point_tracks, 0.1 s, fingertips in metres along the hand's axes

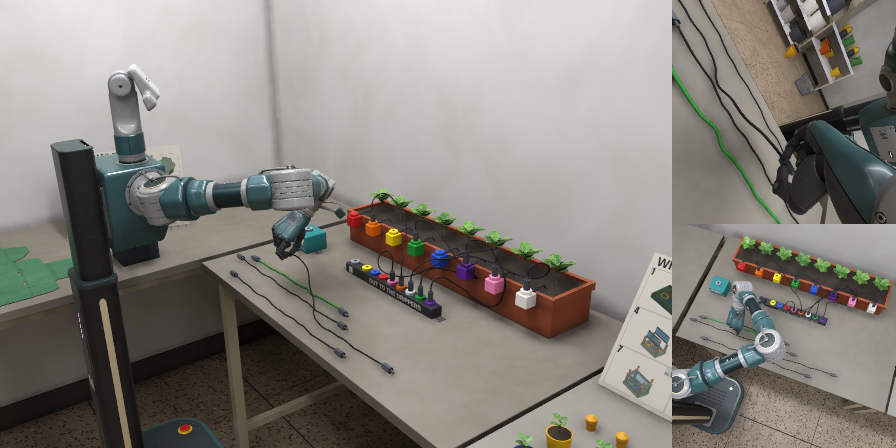R -138 94 1886, -19 82 55, -64 32 -70, 2, tips 18 35 105, 19 58 107, 7 45 62, -11 43 56, -22 42 51. Base. Camera 836, -4 -93 -35
0: (292.7, 221.5, 1.821)
1: (288.8, 254.7, 1.894)
2: (283.5, 257.5, 1.879)
3 thumb: (0.018, 0.035, 0.105)
4 index: (0.019, 0.058, 0.107)
5 middle: (0.007, 0.045, 0.062)
6 ring: (-0.011, 0.043, 0.056)
7 little: (-0.022, 0.042, 0.051)
base: (0.000, 0.000, 0.000)

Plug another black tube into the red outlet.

0: (300.9, 214.5, 1.827)
1: (301.2, 251.8, 1.886)
2: (297.0, 254.4, 1.870)
3 thumb: (0.021, 0.057, 0.091)
4 index: (0.024, 0.037, 0.091)
6 ring: (-0.011, 0.044, 0.056)
7 little: (-0.021, 0.041, 0.051)
